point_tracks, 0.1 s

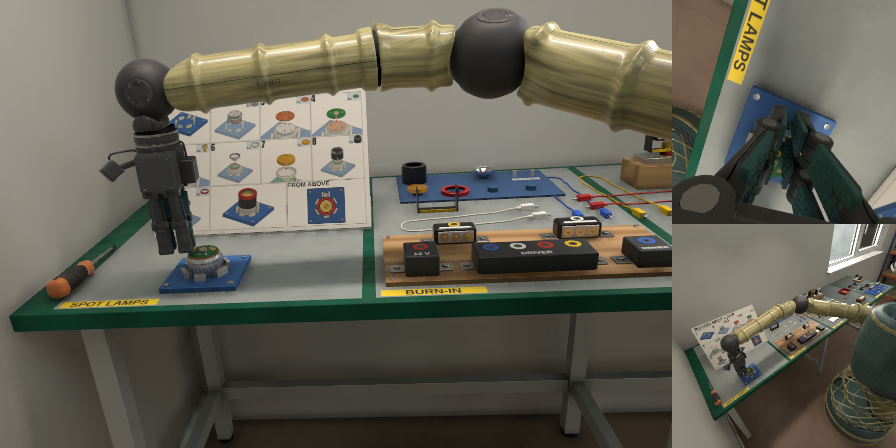R -251 26 831, 7 94 34, -7 -34 94, 8. Base. Camera 367, -7 -93 -35
0: (161.1, 165.3, 0.789)
1: (173.4, 243.1, 0.818)
2: (177.1, 236.6, 0.844)
base: (0.000, 0.000, 0.000)

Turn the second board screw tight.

0: (163.1, 163.5, 0.797)
1: (172.2, 240.4, 0.827)
2: (182.4, 234.4, 0.849)
